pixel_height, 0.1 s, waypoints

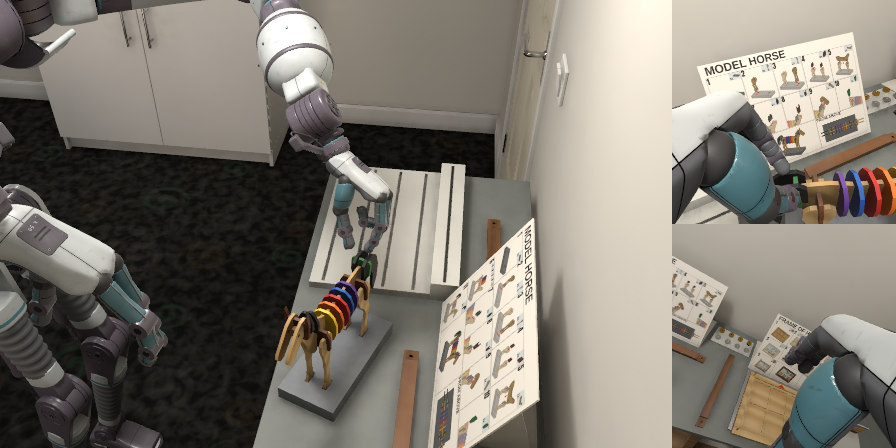R -279 618 551, 1 100 0, 95 -1 -30, 119, tips 21 -14 152, 30 130 154, 6 130 155. L 29 937 1042, -10 90 -42, -96 2 28, 6, tips 22 -40 153, 23 -78 155, 8 -55 89. Base. Camera 1152, -1 65 76, 100 2 0

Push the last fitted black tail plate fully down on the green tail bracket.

R095326532500500501500t500500500i500500500m500500500 L352239219500500500499t500500500i501500500m500500503 B500501500
